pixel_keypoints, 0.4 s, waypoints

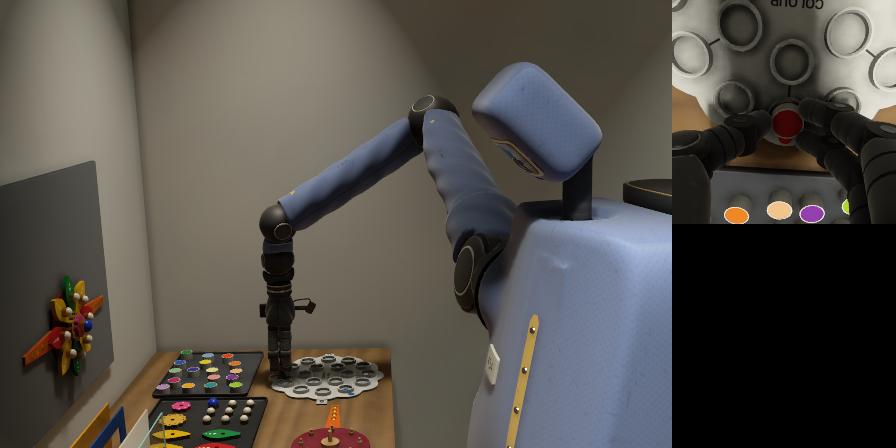R -129 342 1855, 4 98 19, -5 19 -98, 20, tips 0 -22 177, 15 21 178, -15 21 178. Base. Camera 707, -4 -98 -18

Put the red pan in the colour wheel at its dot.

R440625499444690502443701497t500495500i500505500m500505500 B500500500
